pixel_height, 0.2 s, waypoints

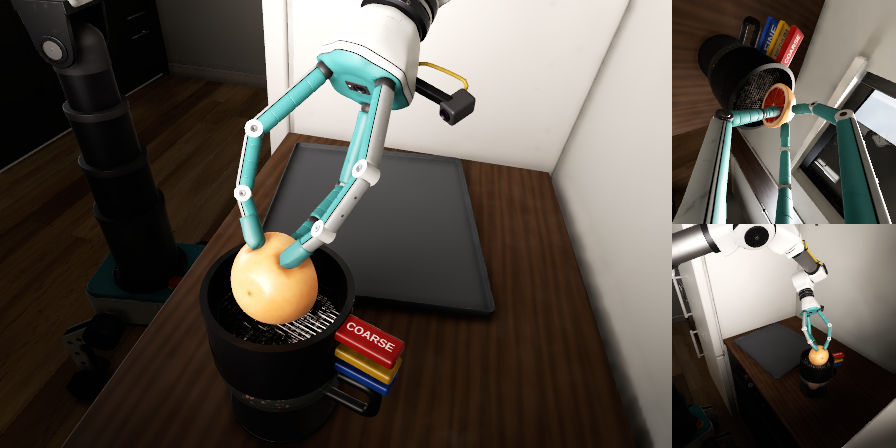R -33 223 241, -41 67 -62, -38 -74 -56, 21, tips 0 -13 199, 16 10 199, -15 11 199. Base. Camera 440, 3 63 77, 100 -5 0

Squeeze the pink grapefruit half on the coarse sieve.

R281246218500500500485t500512496i484490494m513490495 B500500500
